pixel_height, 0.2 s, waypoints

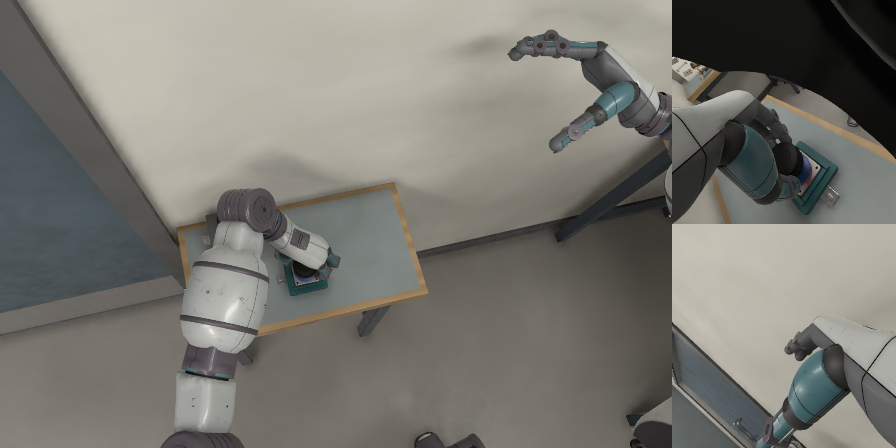R 334 675 443, -94 5 -33, -33 -23 91, 119, tips 21 -14 152, 30 130 154, 6 130 155. L 4 1205 338, 0 100 2, -98 0 21, 46, tips 22 -25 153, 34 -91 155, 9 -91 155. Camera 1284, 6 94 34, 100 -6 0

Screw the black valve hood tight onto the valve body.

R542094610t500500500m500500500 L304263080498513501501t500500500i500499500m500499500
